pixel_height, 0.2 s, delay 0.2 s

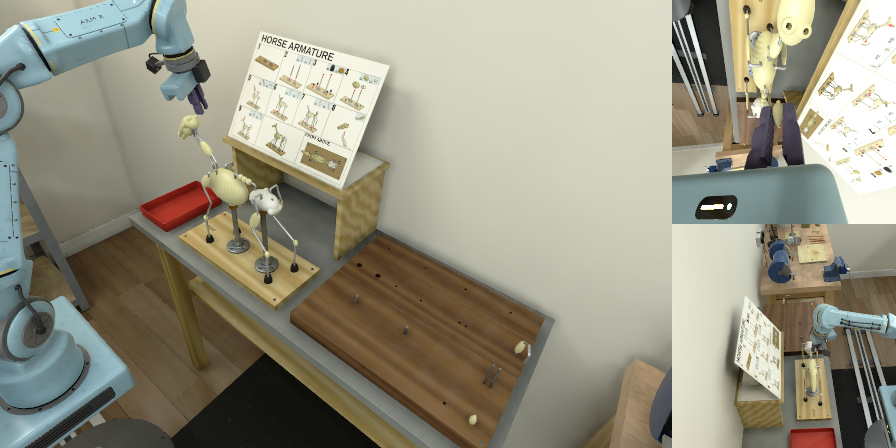R -282 336 843, 19 97 16, 19 -20 96, 11. Base. Camera 714, 3 61 79, 100 -6 0

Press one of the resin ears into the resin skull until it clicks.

R194100378490452491489
